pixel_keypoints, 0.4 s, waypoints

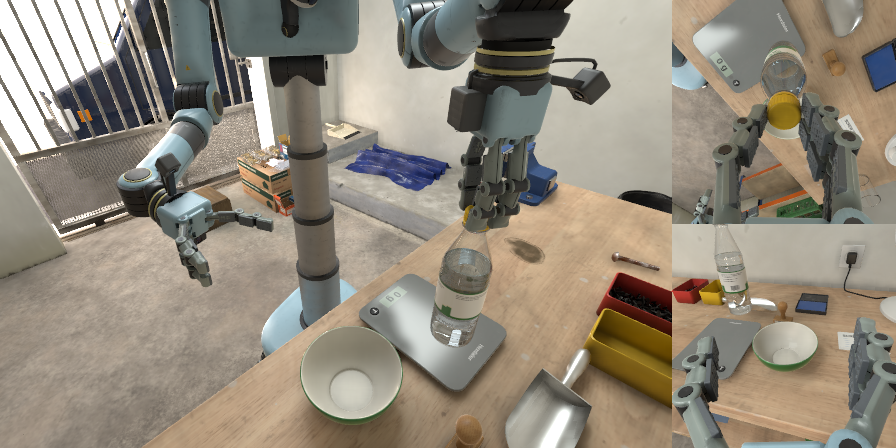R -134 36 490, 84 39 -38, -54 49 -69, 104. L 165 -15 394, 4 83 56, 15 55 -82, 30. Camera 520, -4 -83 -56

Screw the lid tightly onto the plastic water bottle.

R352488500 L792311554767472567733454526
